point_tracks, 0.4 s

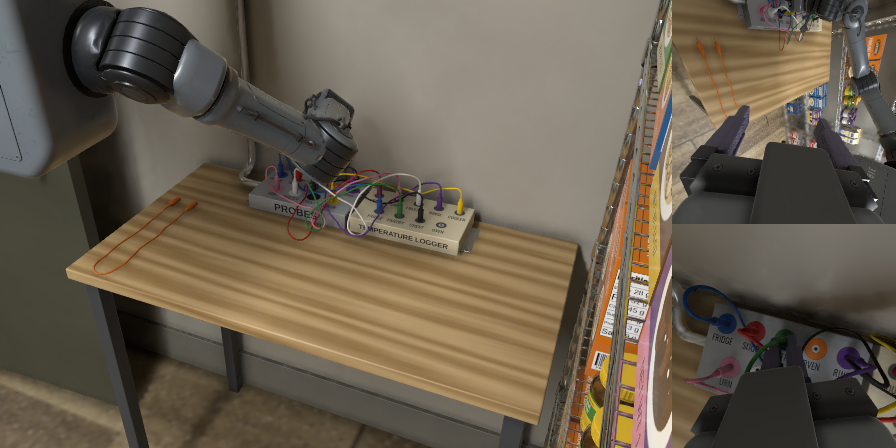R -50 -124 1618, -1 46 89, 100 -2 2, 12. L -490 -303 1341, 69 71 15, 47 -28 -84, 94. Base. Camera 844, 0 -84 -54
0: (314.1, 145.9, 1.511)
1: (308.7, 173.1, 1.617)
2: (321.4, 172.9, 1.618)
10: (54.0, 32.1, 1.323)
11: (102.5, 62.7, 1.293)
12: (93.2, 88.6, 1.389)
base: (0.000, 0.000, 0.000)

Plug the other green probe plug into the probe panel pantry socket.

0: (314.3, 153.6, 1.517)
1: (311.1, 181.4, 1.622)
2: (319.1, 181.3, 1.622)
10: (53.8, 32.1, 1.322)
11: (102.3, 62.7, 1.293)
12: (93.0, 88.6, 1.388)
